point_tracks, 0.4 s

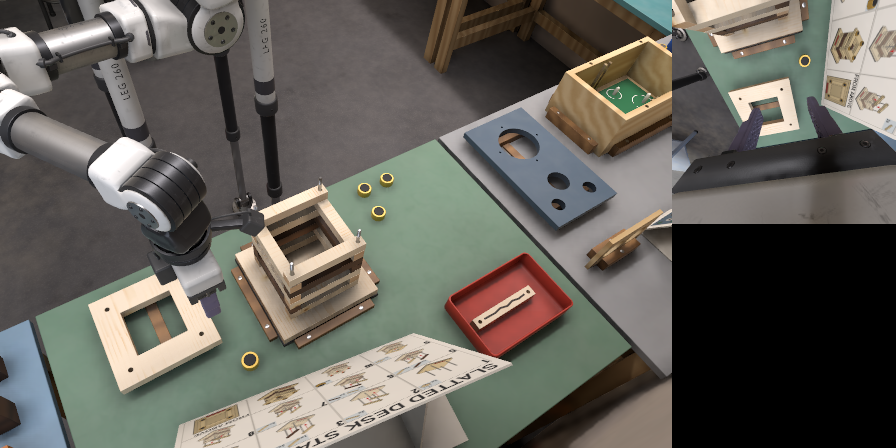R -188 90 692, -6 55 83, 52 73 -45, 62. Base. Camera 841, 6 -56 -83
0: (183.8, 243.0, 0.593)
1: (189.3, 265.0, 0.711)
2: (212.7, 311.1, 0.674)
base: (0.000, 0.000, 0.000)

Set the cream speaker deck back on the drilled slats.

0: (137.7, 289.5, 0.630)
1: (150.0, 303.2, 0.748)
2: (170.1, 348.8, 0.711)
